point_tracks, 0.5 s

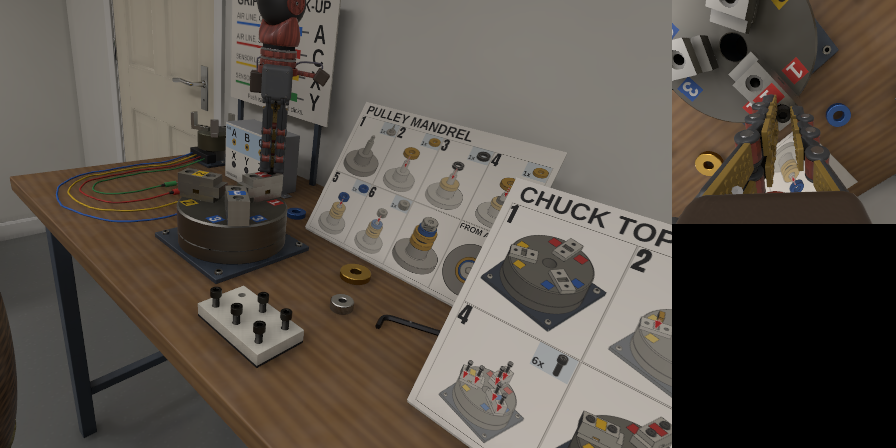R -123 -122 861, -11 91 41, -11 -42 90, 13. Camera 408, 11 -91 -41
0: (275.2, 96.6, 0.812)
1: (271.3, 162.5, 0.846)
2: (271.6, 157.6, 0.876)

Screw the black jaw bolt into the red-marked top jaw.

0: (275.4, 96.8, 0.811)
1: (266.6, 160.5, 0.855)
2: (276.6, 160.1, 0.864)
